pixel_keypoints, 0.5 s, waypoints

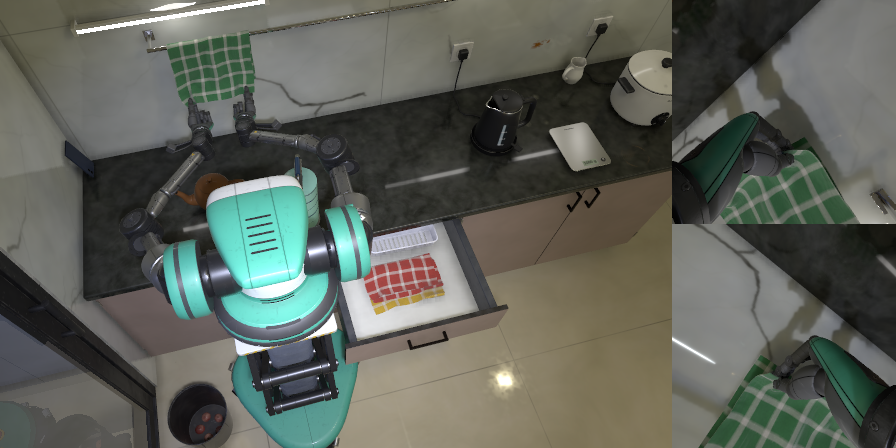R -305 -452 1825, -15 -97 19, -5 20 98, 0, tips 16 39 126, 26 47 125, 9 53 126, -10 42 57, -22 42 51. L -488 -409 1807, -24 -97 11, 11 -14 -98, 0, tips 16 -41 125, 23 -51 126, 6 -48 126, -10 -41 57, -22 -41 52. Base. Camera 2518, -1 -52 -85

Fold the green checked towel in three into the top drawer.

R415350500t502533484i493488495m496484490r500501499l501499500 Lt503470486i497515494m498515491r500497498l500499499 B500500500
